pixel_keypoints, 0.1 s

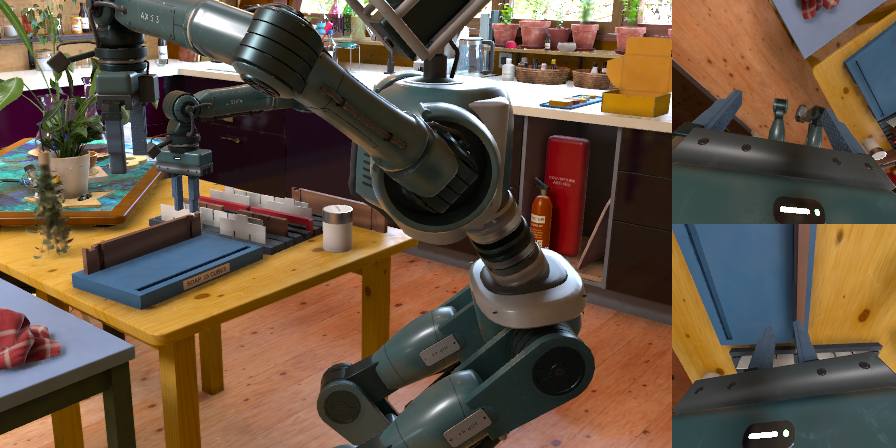R -317 -39 1673, -1 96 29, -91 -13 39, 26. L -293 -97 1124, 0 96 29, 0 -29 96, 110. Base. Camera 564, 0 -96 -29

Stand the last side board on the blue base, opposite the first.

R368383518381466520361463515 L287267500305382500282410500 B500500500
